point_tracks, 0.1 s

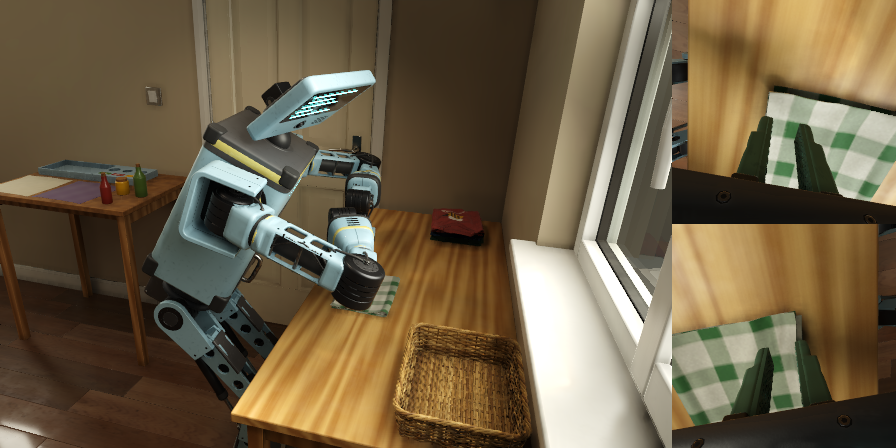R 12 183 1395, -3 93 36, -97 -11 22, 22. L 60 123 1550, -3 93 37, 96 13 -24, 22. Base. Camera 1508, 3 -93 -37
0: (340.4, 248.5, 1.351)
1: (346.2, 287.5, 1.390)
2: (332.1, 285.5, 1.400)
10: (355.6, 226.7, 1.506)
11: (360.2, 262.4, 1.545)
12: (347.4, 260.5, 1.555)
base: (0.000, 0.000, 0.000)

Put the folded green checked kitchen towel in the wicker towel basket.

0: (341.9, 245.3, 1.348)
1: (347.6, 284.6, 1.386)
2: (333.4, 282.5, 1.396)
10: (356.9, 224.1, 1.502)
11: (361.5, 259.9, 1.542)
12: (348.6, 258.0, 1.551)
